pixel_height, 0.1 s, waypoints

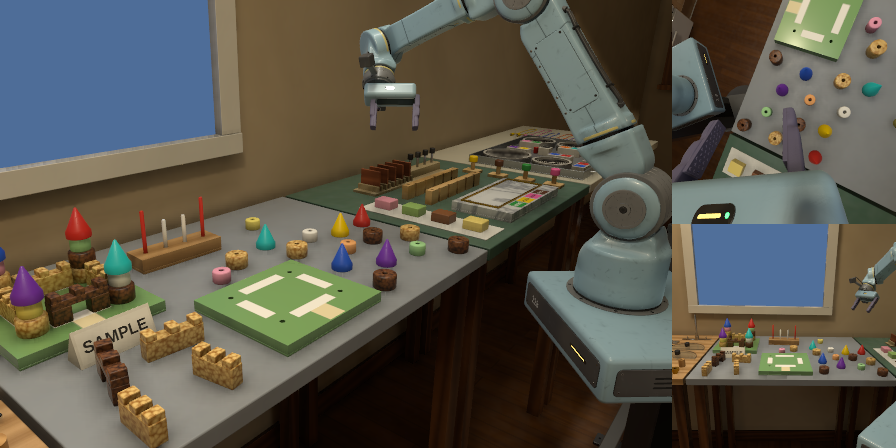R 84 172 1127, -7 73 -67, -99 2 13, 72. Camera 439, 0 33 95, 100 -1 0

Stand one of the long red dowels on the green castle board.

R337128254491526504500
